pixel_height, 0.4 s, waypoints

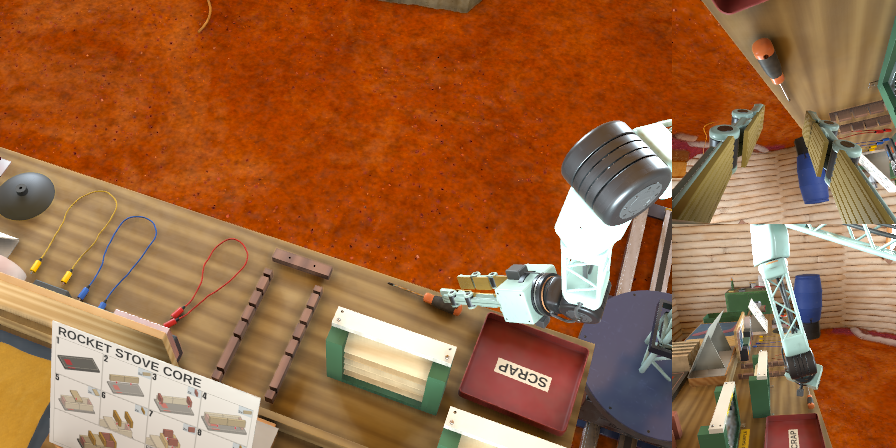R 281 1683 927, -62 66 42, -70 -22 -68, 52. Base. Camera 1822, 0 84 55, 100 0 0

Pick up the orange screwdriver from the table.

R455298067518458482500 B500500500
